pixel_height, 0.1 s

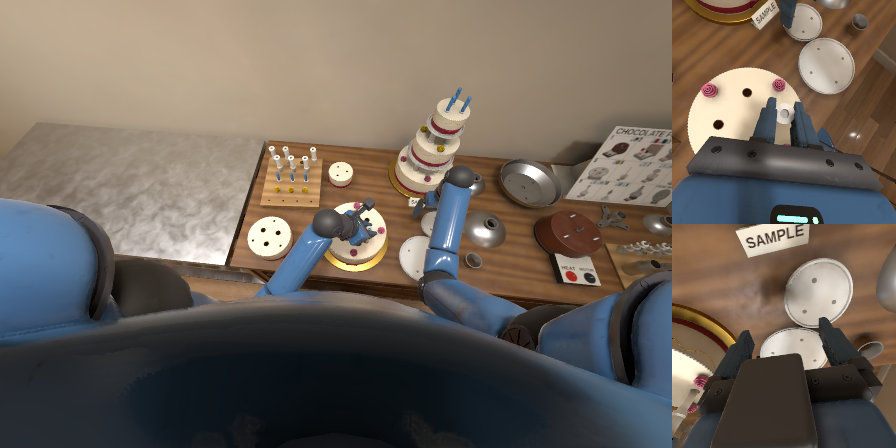R 350 744 389, 0 100 0, 99 0 -11, 94. L 109 667 292, 58 77 26, 41 0 -91, 23. Base. Camera 854, 0 90 43, 100 0 0

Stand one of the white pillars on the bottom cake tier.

R428214110 L368230178500500500495 B500500500
